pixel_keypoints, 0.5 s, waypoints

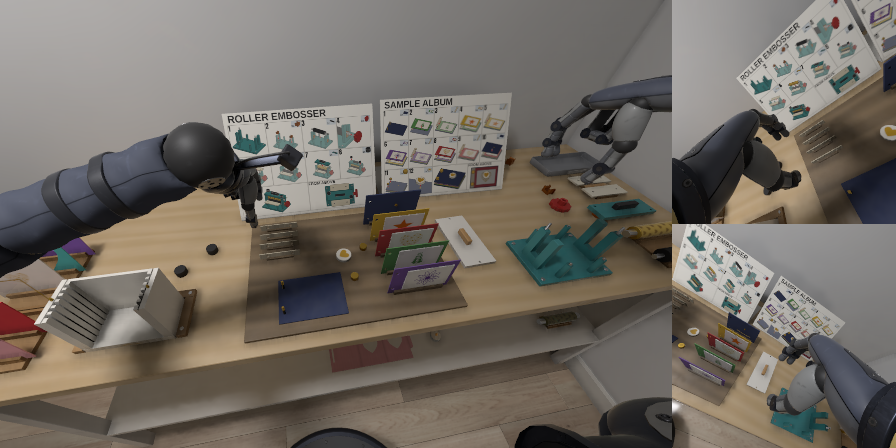R 355 -96 404, -13 71 70, -17 -71 69, 57, tips 15 10 124, 24 80 125, 6 84 125, -10 40 66, -21 39 60. L -161 -33 524, -2 65 76, 17 75 -63, 57, tips 15 -10 124, 24 -80 125, 6 -84 125, -10 -40 66, -22 -39 60. Base. Head -10 46. Camera 575, 0 -70 -72

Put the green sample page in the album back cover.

R744346679692455669676434601t500520500i500483500m501484500r500500500l500500500 L412423591426500601426480552t500480500i500516500m500523500r500500500l500500500
